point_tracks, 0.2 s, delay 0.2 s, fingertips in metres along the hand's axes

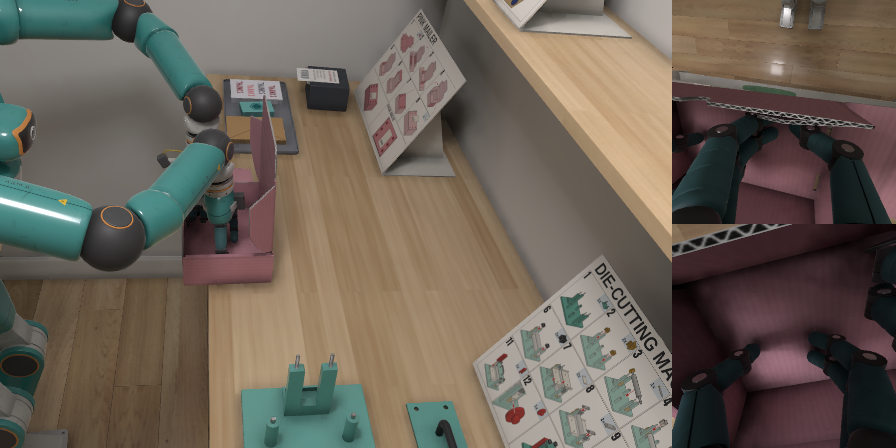R -217 47 1325, 0 77 64, -3 -64 77, 52, tips 0 -35 146, 12 34 146, -12 34 146. L -287 -23 1382, -14 88 45, -24 -47 85, 10, tips 0 14 145, 12 -12 146, -12 -13 147. Base. Camera 1723, 13 -78 -62
0: (218.9, 199.1, 1.248)
1: (224.0, 259.2, 1.297)
2: (227.5, 234.8, 1.352)
3 thumb: (0.000, -0.035, 0.146)
4 index: (0.012, 0.034, 0.146)
5 middle: (-0.012, 0.034, 0.146)
10: (199.2, 158.3, 1.328)
11: (195.9, 208.6, 1.394)
12: (196.8, 215.3, 1.369)
13 thumb: (0.000, 0.014, 0.145)
14 index: (0.012, -0.012, 0.146)
15 middle: (-0.012, -0.013, 0.147)
base: (0.000, 0.000, 0.000)

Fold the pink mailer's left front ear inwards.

0: (218.4, 205.1, 1.256)
1: (223.3, 265.2, 1.304)
2: (227.0, 239.6, 1.363)
3 thumb: (0.000, -0.034, 0.146)
4 index: (0.012, 0.043, 0.149)
10: (204.1, 134.1, 1.304)
11: (204.6, 181.2, 1.394)
12: (202.1, 197.9, 1.326)
13 thumb: (0.000, 0.035, 0.146)
14 index: (0.012, -0.047, 0.145)
15 middle: (-0.012, -0.035, 0.147)
